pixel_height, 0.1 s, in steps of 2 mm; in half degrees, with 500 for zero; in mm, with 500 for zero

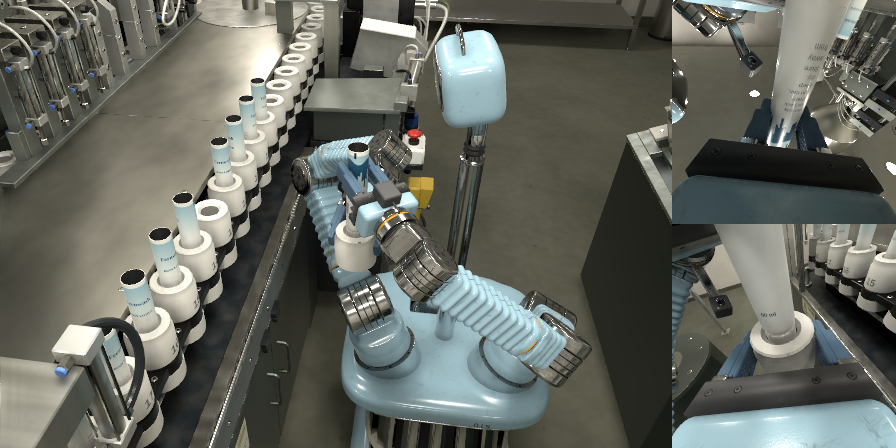R 33 646 798, -33 30 -90, -94 0 34, 75. L 31 500 808, -44 -24 87, -89 0 -45, 36. Camera 1650, 0 61 80, 100 0 0

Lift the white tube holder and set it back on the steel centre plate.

R354240503500500500490 L354171572500500500490
